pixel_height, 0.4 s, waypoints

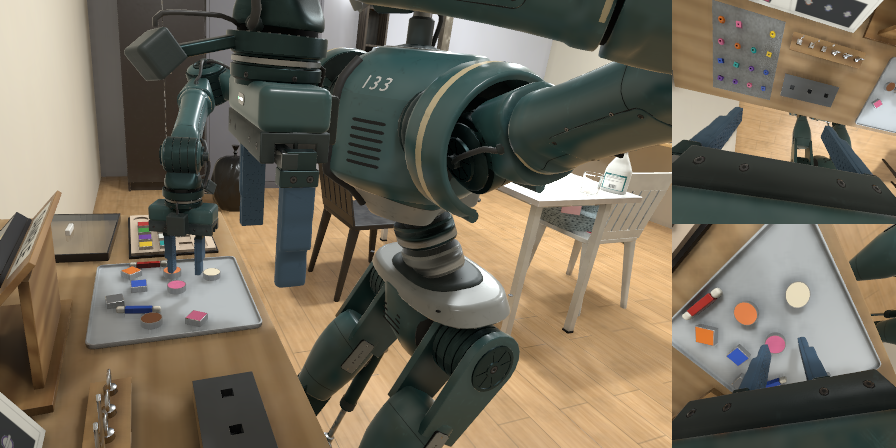R -243 403 802, 1 100 0, 100 -1 -3, 39. L -41 146 355, 0 100 0, -37 0 93, 110. Base. Camera 455, 3 34 94, 100 -9 0

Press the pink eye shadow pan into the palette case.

R196297049500522500500 L268236309500500500500
